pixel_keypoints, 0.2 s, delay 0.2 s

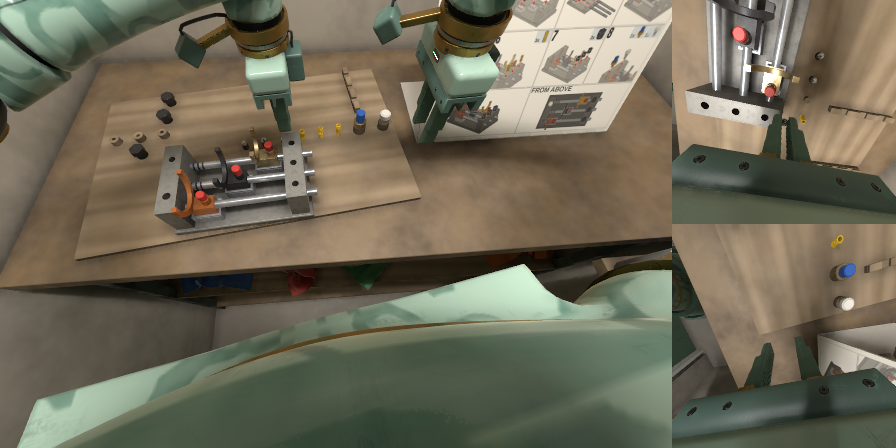R 138 -154 380, -1 40 91, -15 -91 40, 30. L -88 -175 412, 1 39 92, -15 -91 39, 8. Base. Camera 1252, 0 -41 -91

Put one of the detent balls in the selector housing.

R624226500592370500583334500 L435255478453357479454372487 B500500500
